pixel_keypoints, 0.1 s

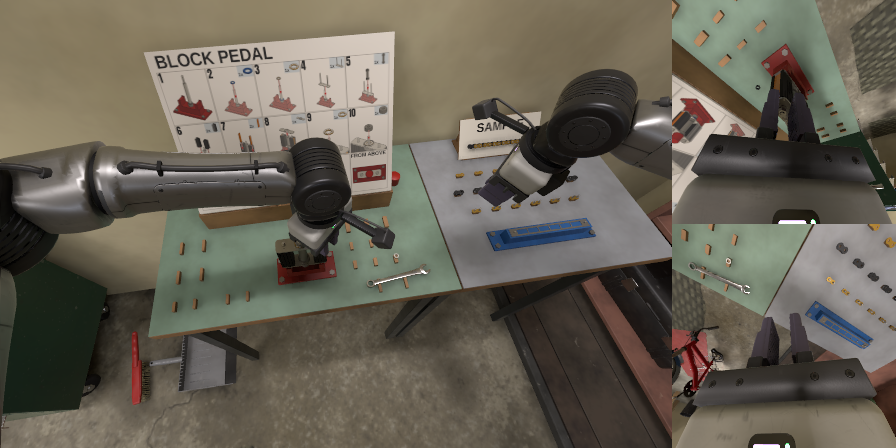R 267 -57 496, -13 39 91, 64 -66 38, 17. L -23 29 517, 0 50 87, -59 70 -40, 15. Base. Head -8 60. Camera 604, 0 -50 -87

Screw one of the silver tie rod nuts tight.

R714380500 L485460508487531504489505510 B500500500
